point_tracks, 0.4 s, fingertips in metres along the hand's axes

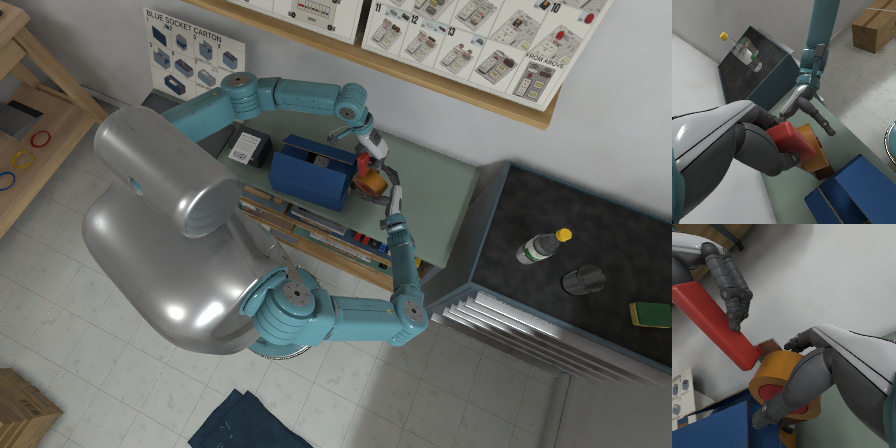R 114 -133 1149, -72 -55 43, 64 -76 10, 96, tips 15 -12 123, 21 106 124, 4 106 125. L 88 -184 1060, -18 23 96, -89 -45 -6, 11, tips 18 -31 124, 23 -62 126, 5 -52 121. Base. Camera 2072, -1 -34 -94
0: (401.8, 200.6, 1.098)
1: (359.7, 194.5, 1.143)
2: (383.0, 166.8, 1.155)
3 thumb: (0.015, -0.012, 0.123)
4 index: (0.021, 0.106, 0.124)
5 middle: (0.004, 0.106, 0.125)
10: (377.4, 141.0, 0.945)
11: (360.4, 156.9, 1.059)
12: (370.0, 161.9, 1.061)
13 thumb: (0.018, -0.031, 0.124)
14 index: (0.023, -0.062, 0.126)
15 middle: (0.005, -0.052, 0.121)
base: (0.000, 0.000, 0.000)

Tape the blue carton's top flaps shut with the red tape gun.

0: (400.8, 200.1, 1.099)
1: (358.8, 194.1, 1.145)
2: (382.1, 166.5, 1.157)
3 thumb: (0.015, -0.013, 0.123)
4 index: (0.021, 0.106, 0.125)
5 middle: (0.004, 0.107, 0.125)
10: (377.5, 141.0, 0.944)
11: (362.0, 157.6, 1.058)
12: (368.1, 160.8, 1.059)
13 thumb: (0.023, -0.054, 0.116)
14 index: (0.019, -0.034, 0.113)
